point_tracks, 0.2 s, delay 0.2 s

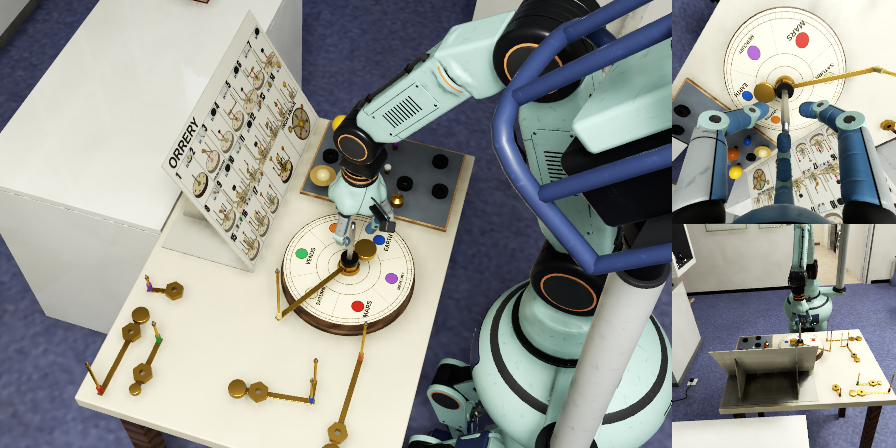R 31 6 1345, -5 57 82, -100 -2 -5, 40, tips 0 -28 146, 25 14 147, -24 14 146. Base. Camera 1265, 4 -57 -82
0: (357.4, 184.5, 1.246)
1: (369.7, 226.5, 1.346)
2: (335.3, 226.0, 1.344)
3: (0.000, -0.028, 0.146)
4: (0.025, 0.014, 0.147)
5: (-0.024, 0.014, 0.146)
base: (0.000, 0.000, 0.000)

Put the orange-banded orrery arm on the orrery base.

0: (350.7, 164.4, 1.182)
1: (364.9, 210.3, 1.281)
2: (328.5, 209.8, 1.279)
3: (0.000, -0.029, 0.146)
4: (0.024, 0.014, 0.147)
5: (-0.024, 0.013, 0.146)
